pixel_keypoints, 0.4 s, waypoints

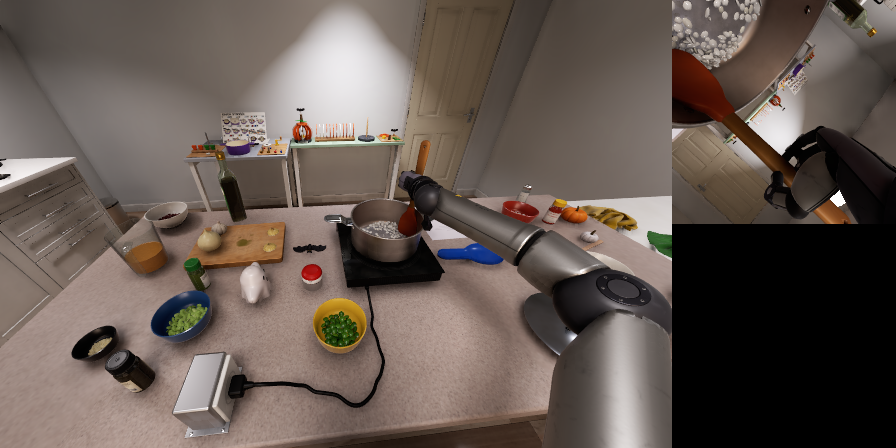R 247 -129 673, 65 -28 71, -75 -38 54, 7, tips 14 25 90, 15 52 91, 5 38 53, -8 37 47. Base. Head -6 35. Camera 1465, 0 -81 -58

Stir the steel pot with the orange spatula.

R549462407574451422567447416t503523486i505477484m500500500r500500500 B500500500
